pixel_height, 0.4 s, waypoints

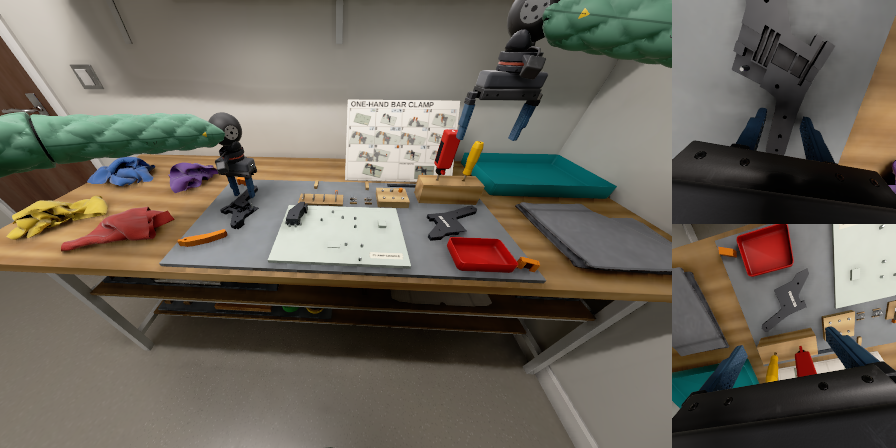R 352 165 535, 0 100 0, -100 0 5, 110. L -315 400 663, 0 100 0, -98 0 22, 48. Base. Head 3 38. Camera 435, 0 63 78, 100 0 0

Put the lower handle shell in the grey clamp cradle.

R487133270 L244193028500500500470 B500500500
